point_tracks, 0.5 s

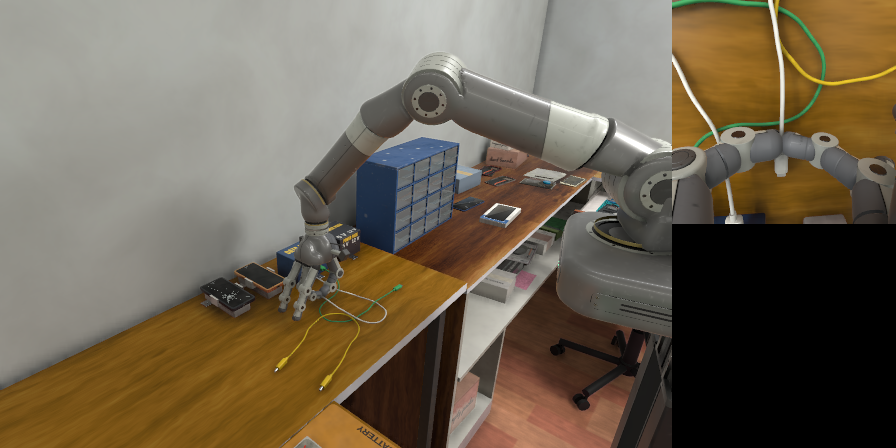R -41 188 1125, 4 95 30, -72 23 -65, 0, tips 0 -13 159, 30 103 173, 0 6 161, -30 100 174. Base. Camera 661, -1 -91 -41
0: (317.0, 252.0, 1.089)
1: (322.1, 293.6, 1.132)
2: (316.4, 296.2, 1.119)
3: (0.000, -0.013, 0.159)
4: (0.030, 0.103, 0.173)
5: (0.000, 0.006, 0.161)
6: (-0.030, 0.100, 0.174)
base: (0.000, 0.000, 0.000)

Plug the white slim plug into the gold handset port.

0: (316.7, 246.5, 1.083)
1: (321.9, 288.6, 1.125)
2: (316.2, 291.2, 1.112)
3: (0.000, -0.004, 0.154)
4: (0.030, 0.095, 0.177)
5: (0.000, -0.007, 0.153)
6: (-0.030, 0.095, 0.176)
